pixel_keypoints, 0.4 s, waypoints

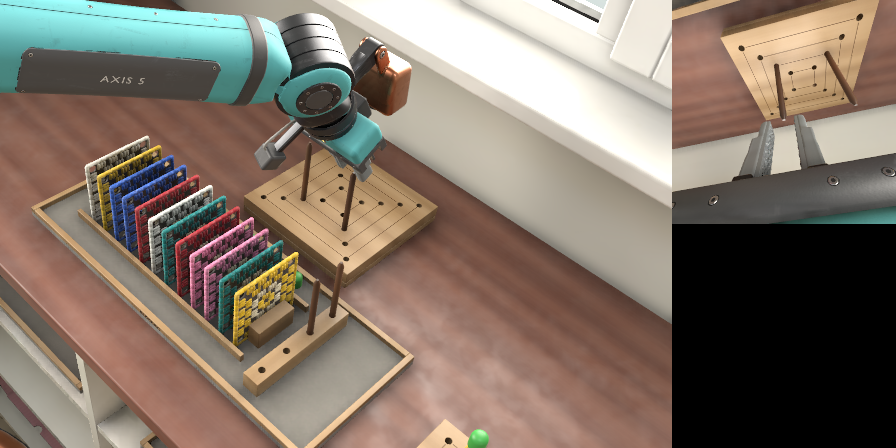R 22 -76 1002, 24 38 89, -73 -54 42, 24. Camera 1593, 11 -71 -70

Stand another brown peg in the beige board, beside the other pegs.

R454445360
